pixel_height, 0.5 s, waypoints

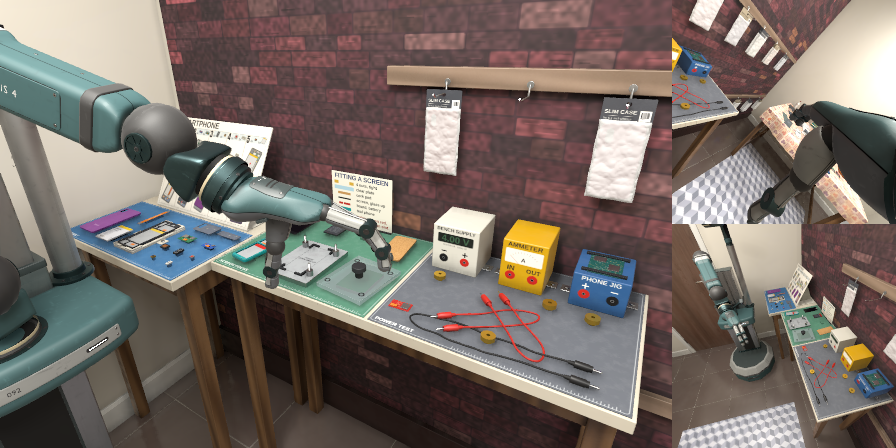R -22 266 435, 32 94 -9, 90 -33 -27, 96, tips 15 -27 114, 21 120 115, 4 121 115. Base. Camera 533, -2 42 91, 100 4 0

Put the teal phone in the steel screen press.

R360229267498476489500t500499499i500502499m500501500 B500500500
